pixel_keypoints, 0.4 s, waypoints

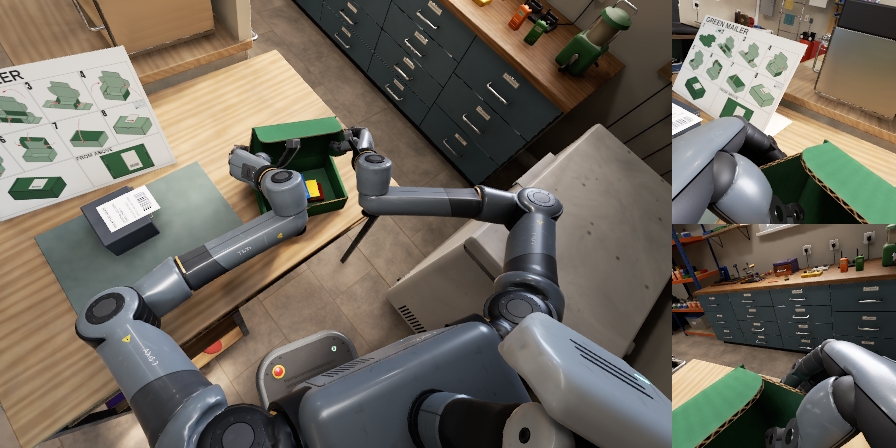R 7 -223 857, -70 -20 69, 63 -62 46, 22, tips 16 27 124, 25 65 124, 6 66 125, -14 66 121. L -200 -171 789, -2 -38 92, 98 19 10, 23, tips 17 -27 123, 25 -66 124, 6 -66 125, -14 -66 121. Base. Camera 1645, 20 -40 -89

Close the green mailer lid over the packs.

R553375497508383488524363505t501483500i502518501m500518500r499517500 L389419462420408469389398465t500517501i501483500m500483500r499484500 B500500500
